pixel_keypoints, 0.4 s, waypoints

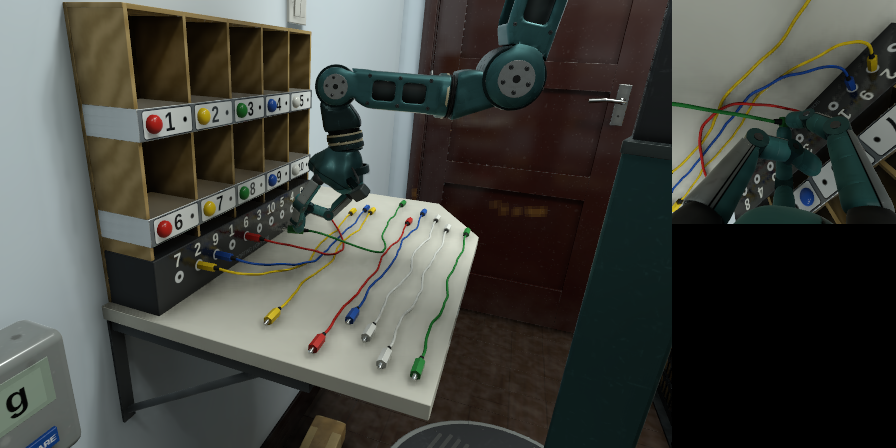R -57 3 790, -52 81 28, -85 -52 -9, 19, tips 0 29 106, 10 6 149, -11 6 151. Base. Camera 353, 4 -94 -35

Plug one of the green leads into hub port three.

R475420526456508545442494555t500500501i481488486m521488485 B500500500
